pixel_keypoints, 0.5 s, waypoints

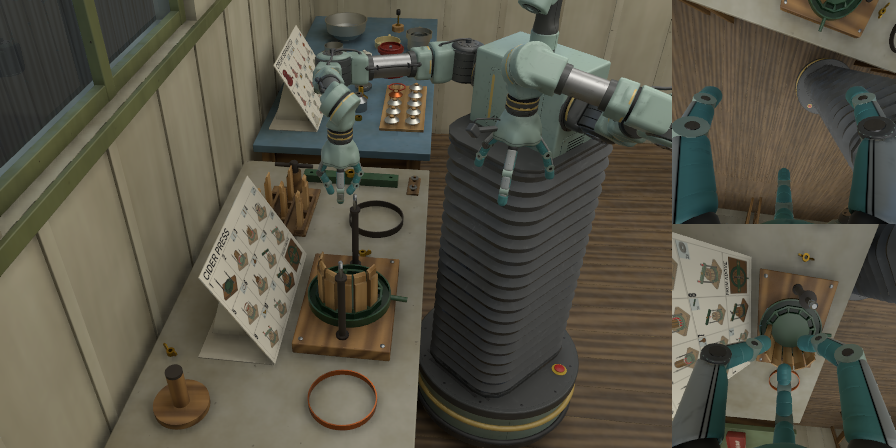R 11 -78 1609, 1 81 59, 87 29 -40, 36, tips 0 -26 146, 22 13 146, -22 13 146. L 351 -94 1311, 2 80 60, -62 -46 64, 142, tips 0 82 147, 71 -41 147, -71 -41 147. Base. Camera 1926, -2 -80 -60

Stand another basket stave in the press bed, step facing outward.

R464363606459419598475423605t500500500i500500500m500500500 L680350501642405500705454500 B500500500
